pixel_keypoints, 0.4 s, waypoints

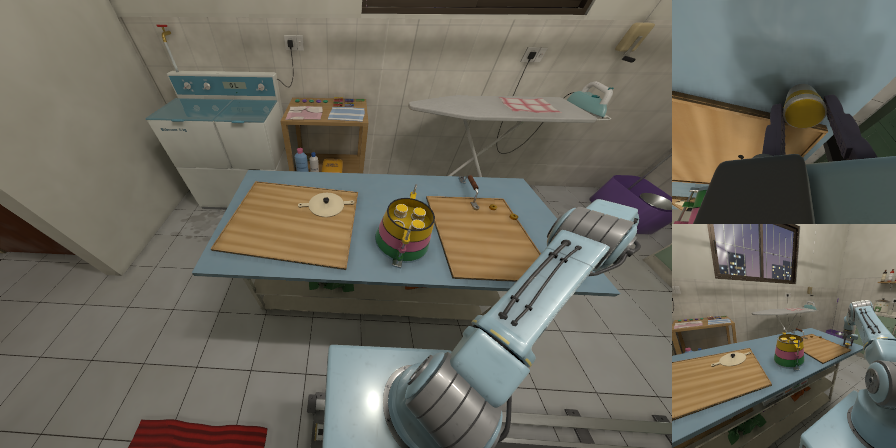R 757 124 762, 0 67 74, 46 66 -60, 40. Base. Camera 675, 0 -67 -74

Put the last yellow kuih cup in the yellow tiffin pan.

R755507461717535462732551469 B500500500
